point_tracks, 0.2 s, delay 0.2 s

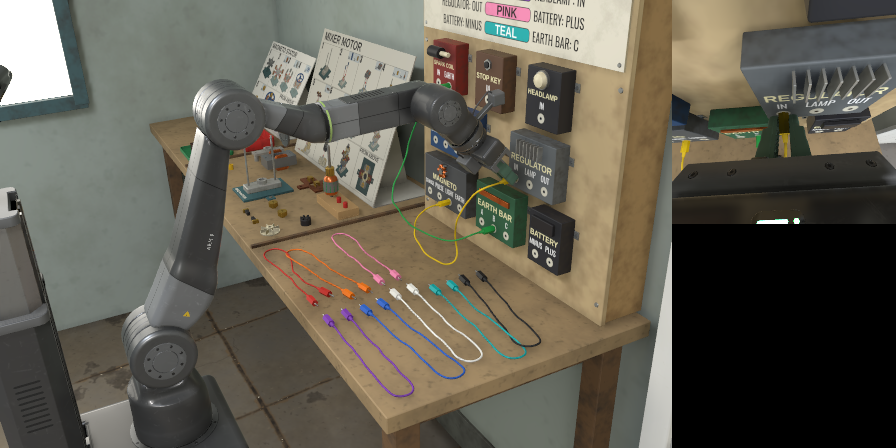R 333 -94 1350, 67 49 55, 42 36 -83, 12. Base. Camera 1541, -6 -91 -42
0: (471.5, 140.3, 1.284)
1: (501.3, 172.3, 1.363)
2: (511.6, 177.2, 1.337)
base: (0.000, 0.000, 0.000)

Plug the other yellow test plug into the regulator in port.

0: (471.1, 141.4, 1.284)
1: (499.0, 171.8, 1.369)
2: (513.8, 178.9, 1.331)
